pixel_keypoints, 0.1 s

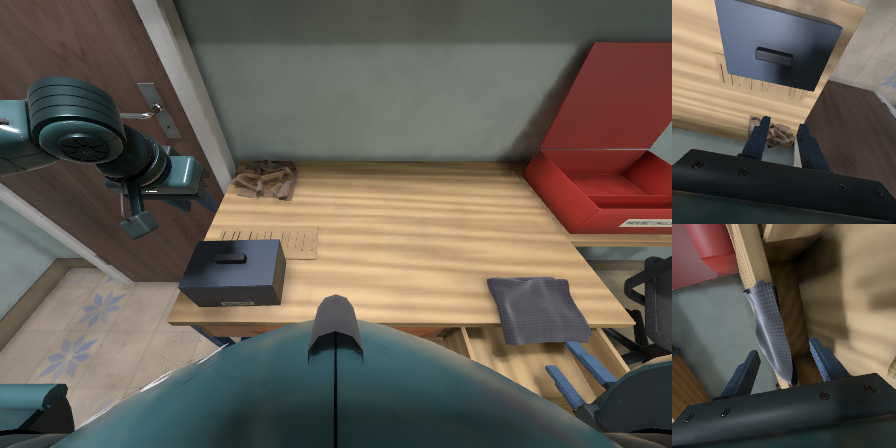R 438 262 455, -1 -50 87, -2 87 50, 69. L -250 -35 431, 0 31 95, -100 0 0, 38. Base. Head 0 49. Camera 1297, 0 -66 -75

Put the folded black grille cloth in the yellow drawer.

R791817512736678510713718509 L313418500 B500500500
